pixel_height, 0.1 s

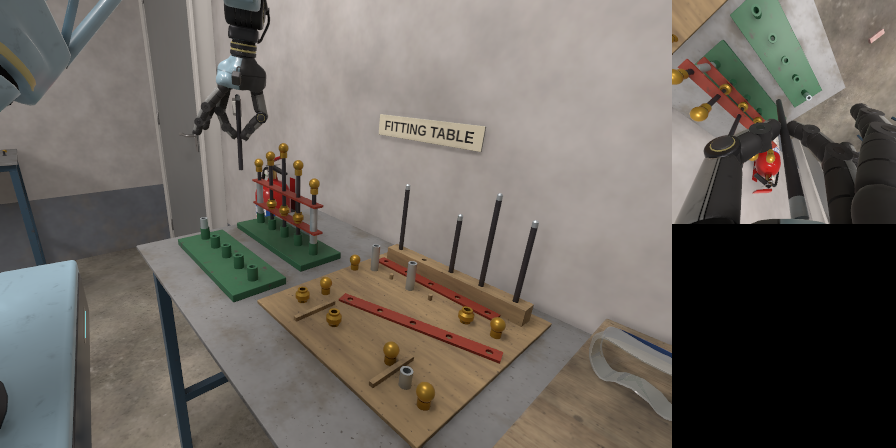R -243 120 947, -13 99 10, -99 -13 -6, 5, tips 0 -16 175, 30 95 176, 0 12 177, -30 94 176. Camera 466, 1 36 93, 100 -4 0

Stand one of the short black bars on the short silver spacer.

R222134331500499500495t500526487i500500500m500461476r500500500
